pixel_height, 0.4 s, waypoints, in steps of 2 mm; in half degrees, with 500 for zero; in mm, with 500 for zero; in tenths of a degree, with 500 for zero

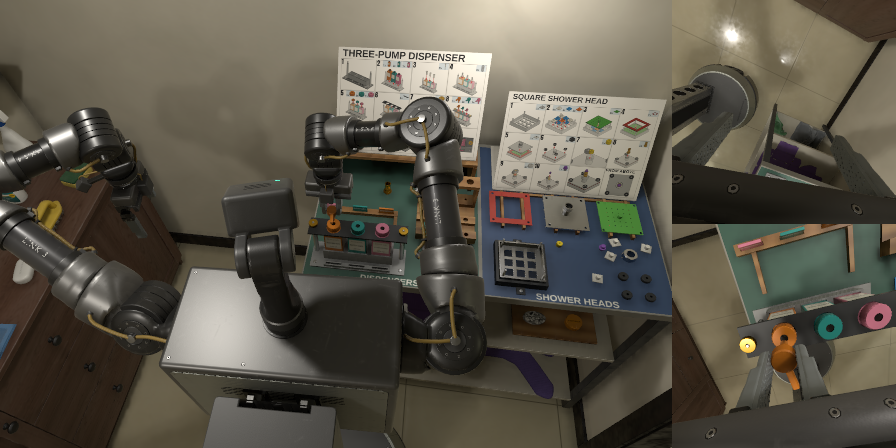R -66 999 774, 0 100 0, 99 0 -16, 26. L -498 891 699, 0 100 0, -5 0 100, 110. Base. Camera 2057, -4 81 59, 100 6 0

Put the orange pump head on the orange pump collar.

R331209528500501500495 L145212583500500500500 B500500500
